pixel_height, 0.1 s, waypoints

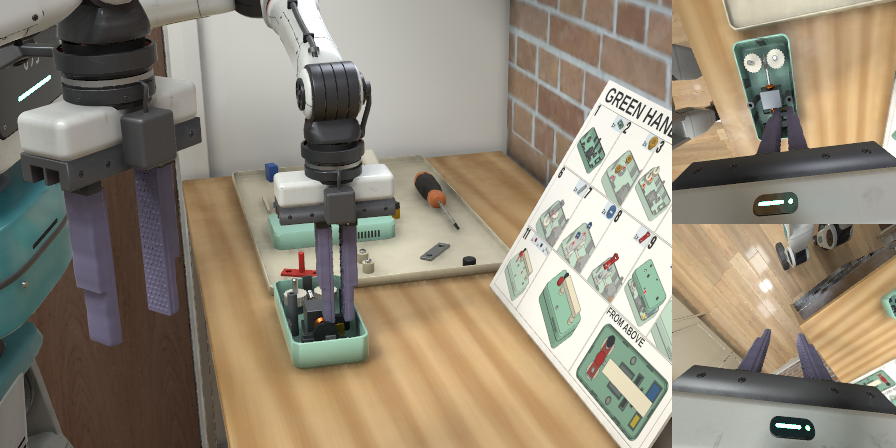R -163 338 711, 0 100 0, 57 0 82, 49. L -16 529 1102, 0 100 0, 98 0 18, 11. Base. Camera 574, -1 36 93, 100 3 0

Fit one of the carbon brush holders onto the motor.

R134310236500499500500 L337310044500499500490 B500500500
